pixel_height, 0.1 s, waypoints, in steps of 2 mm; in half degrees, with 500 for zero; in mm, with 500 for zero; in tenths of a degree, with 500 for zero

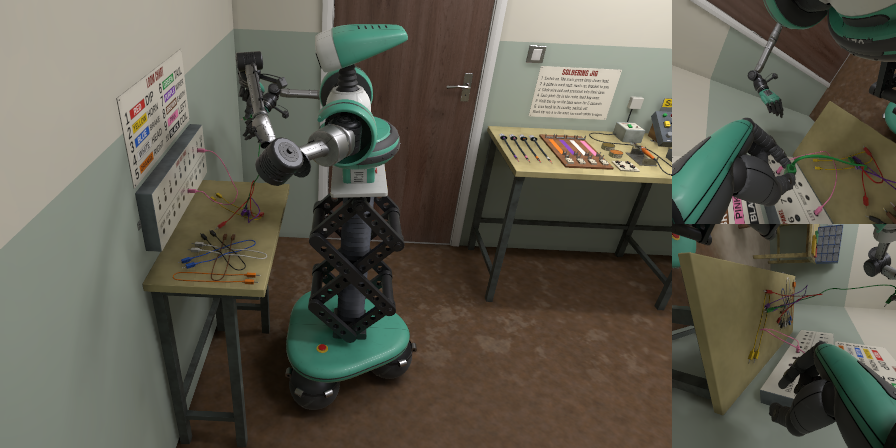R -336 788 1954, -72 66 -23, 31 1 -95, 10, tips 15 29 124, 15 65 126, 6 44 74, -10 40 66, -22 39 60. L -251 544 1528, -32 95 6, -21 -1 -98, 0, tips 14 -38 124, 16 -58 125, 7 -45 63, -10 -43 56, -22 -42 51. Base. Camera 1768, 2 52 85, 100 -4 0

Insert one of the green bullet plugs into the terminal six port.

R246135490500501500499t500500500i499500500m500500500r500500499l500500500 L250091649497498496500t506475489i505526488m500500500r500500499l501501501 B500500500
